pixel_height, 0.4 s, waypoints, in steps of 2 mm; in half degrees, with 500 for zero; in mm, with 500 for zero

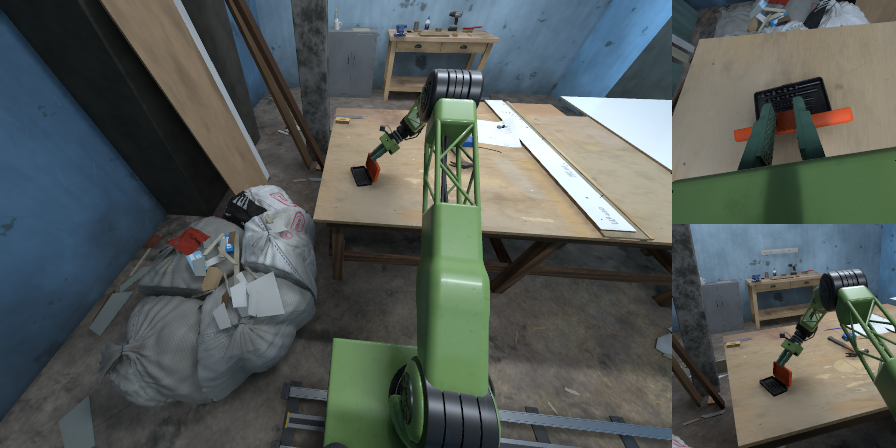R 173 626 985, -74 66 -15, -20 0 98, 24. Camera 1515, 0 75 66, 100 0 0

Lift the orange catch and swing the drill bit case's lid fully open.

R377159438500500501497
